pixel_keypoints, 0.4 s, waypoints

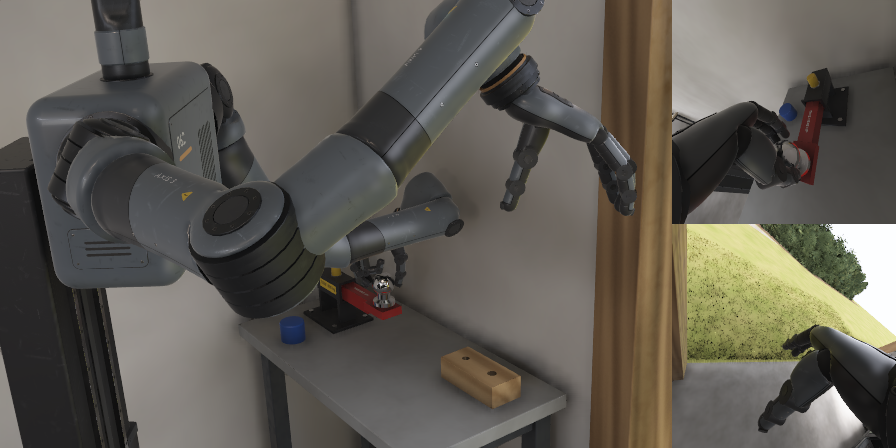R 253 -29 937, 7 94 33, 99 -4 -10, 96, tips 17 -13 122, 29 106 123, 6 107 125, -18 107 121. L 96 115 1756, 7 94 34, 96 3 -28, 48, tips 16 -14 124, 26 -78 125, 6 -78 125, -13 -41 66. Base. Camera 1713, -7 -94 -33

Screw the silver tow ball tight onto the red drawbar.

R728300500 L543503497560583502530585492t500498499i500500500m500501500r500500499 B500500500
